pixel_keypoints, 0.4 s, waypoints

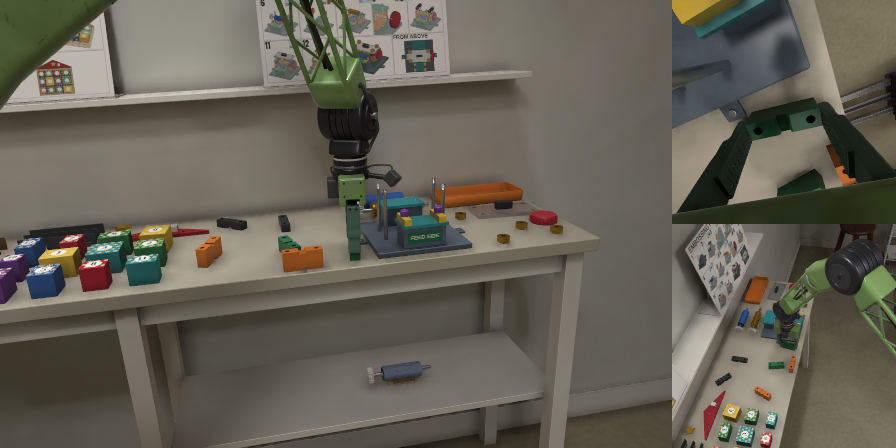R 34 34 1019, 5 95 32, 2 32 -95, 74. Base. Camera 382, -5 -95 -32

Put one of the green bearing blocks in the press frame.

R514427497515506492518527501 B500500500
